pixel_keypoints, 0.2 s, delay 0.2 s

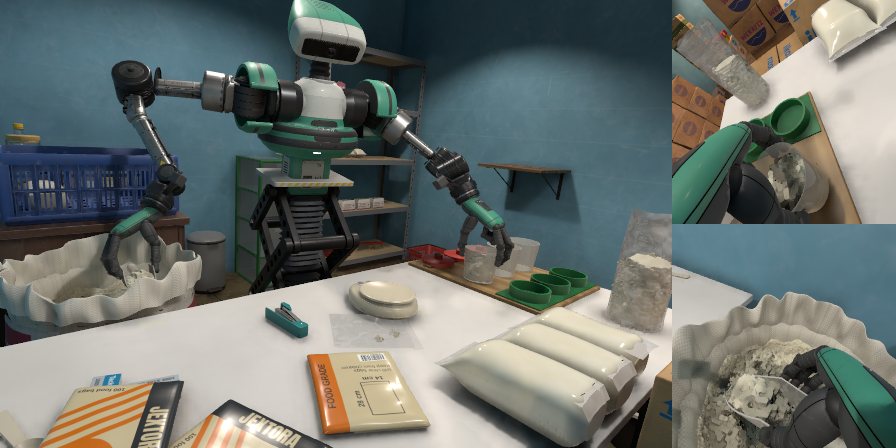R -415 95 831, 19 98 -9, -77 9 -63, 51, tips 18 12 125, 21 79 126, 4 77 125, -13 76 121, -27 74 109. L 346 76 957, -7 97 22, -76 -19 62, 72, tips 15 -5 124, 23 -91 126, 6 -93 125, -10 -43 56, -22 -41 51. Base. Camera 1083, 7 -97 -22

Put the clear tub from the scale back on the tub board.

R293483500315564495286570506t503556478i499467491m501481495r500494499l500498500 L650472500622538504665554496t500508500i500493500m500494500r500501501l501501501 B500500500
